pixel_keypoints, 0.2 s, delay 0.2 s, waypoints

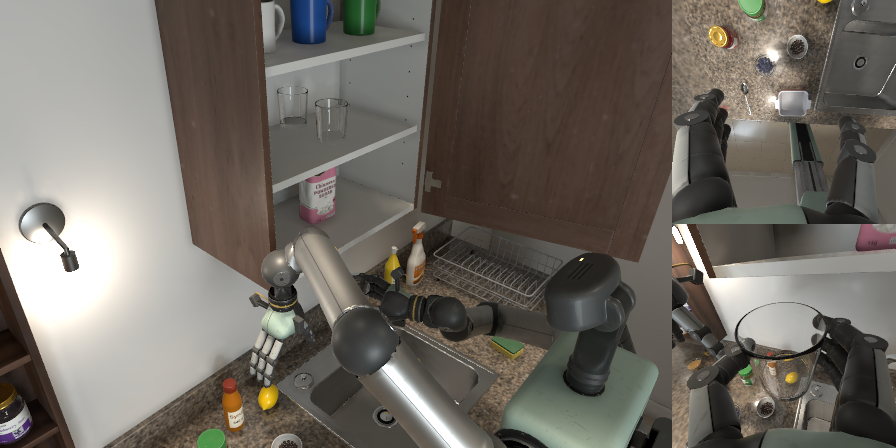R 36 174 1226, -91 -11 39, 40 -45 80, 67, tips 0 -44 145, 23 41 147, 0 41 147, -23 40 147. L -109 291 1126, 0 87 49, 67 -36 64, 126, tips 0 76 145, 23 -74 147, 0 -74 147, -23 -74 147. Camera 1258, 1 -87 -49

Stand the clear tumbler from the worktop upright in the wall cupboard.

R569566457513567463525543455t500517498i500492500m500489499r500489499 L447632500
